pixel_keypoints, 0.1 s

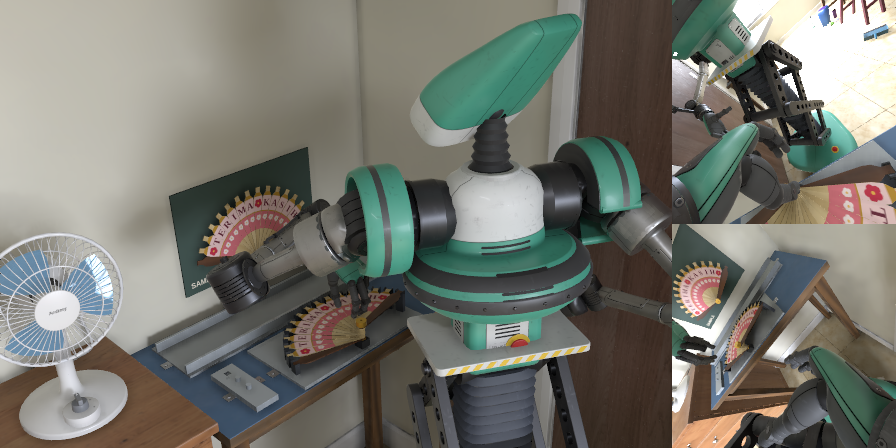R 342 224 1629, -89 41 -20, -16 14 98, 96, tips 15 -12 123, 21 106 124, 4 106 125, -13 107 122, -28 104 102. L 25 187 1685, 5 91 42, -70 -27 66, 43, tips 15 -18 124, 24 -76 125, 7 -76 125, -10 -41 65, -21 -39 60. Base. Camera 1015, -6 -91 -42

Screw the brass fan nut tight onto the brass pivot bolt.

R700616500i500500500r500500500 L496548476487612479510628474t500506500i500495500m500495500r500500500l500500500 B500500500
